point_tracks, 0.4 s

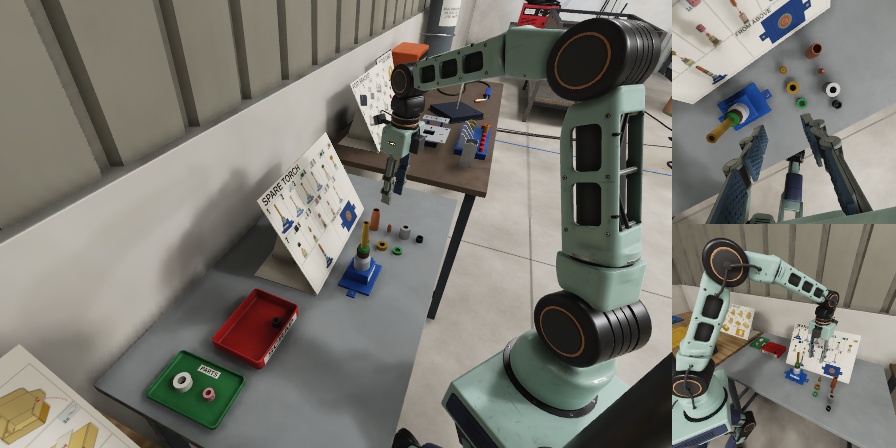R 148 -85 899, -4 78 63, 62 -48 62, 48. Base. Camera 721, 3 -78 -62
0: (399.2, 148.1, 0.823)
1: (385.2, 195.9, 0.878)
2: (398.8, 184.9, 0.920)
base: (0.000, 0.000, 0.000)

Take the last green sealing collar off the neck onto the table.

0: (377.0, 161.7, 0.769)
1: (363.5, 211.9, 0.822)
2: (379.0, 199.5, 0.865)
